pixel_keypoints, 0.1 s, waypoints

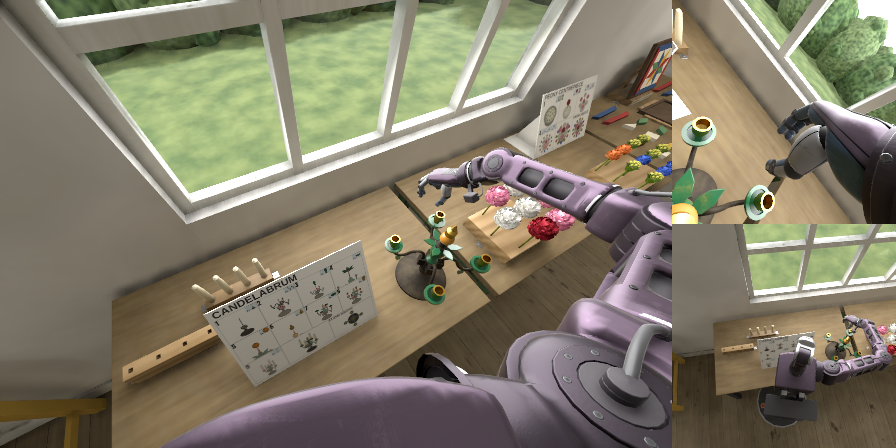R 265 -73 677, -3 56 83, -70 -60 38, 38, tips 12 14 104, 20 65 105, 5 65 105, -8 34 56, -18 33 50. Base. Camera 832, 0 -57 -82

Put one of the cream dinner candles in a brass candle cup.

R610413500602470498583450503t500500500i500501500m500500500r500500500l500500500 B501500532
